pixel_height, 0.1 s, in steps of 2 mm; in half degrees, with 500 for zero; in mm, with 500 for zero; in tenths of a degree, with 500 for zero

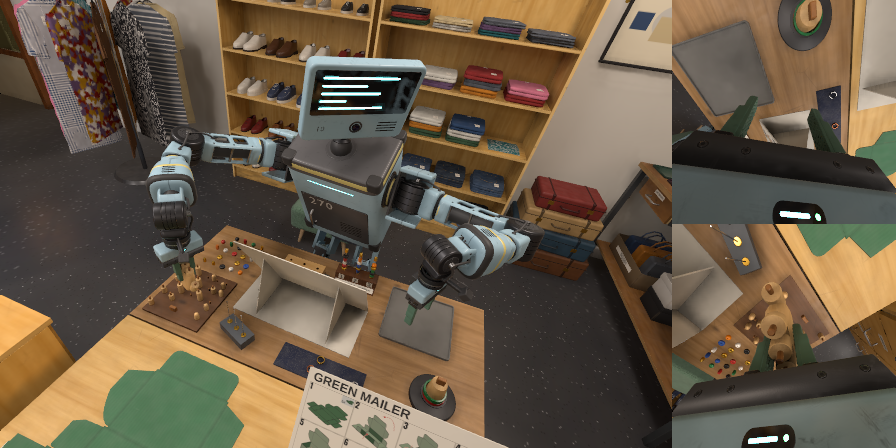R -362 722 662, 0 100 1, -71 0 -70, 25. L 288 689 550, 0 100 -1, -74 -1 -67, 71. Base. Camera 1703, 6 60 80, 100 -10 0

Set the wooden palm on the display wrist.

R189268501500509500476 L417311507500500500500 B500500500
